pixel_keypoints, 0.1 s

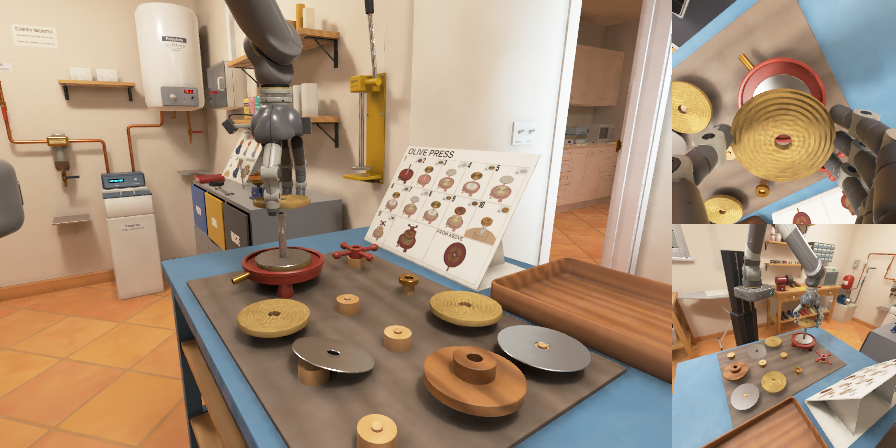R -110 -54 778, 1 97 26, 7 -26 96, 106, tips 0 -66 176, 30 56 178, 0 63 178, -30 58 178. Base. Camera 324, -1 -97 -24

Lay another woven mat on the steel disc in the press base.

R440377504437478514448460495t500513500i500497500m500488500r500495500 B500500500
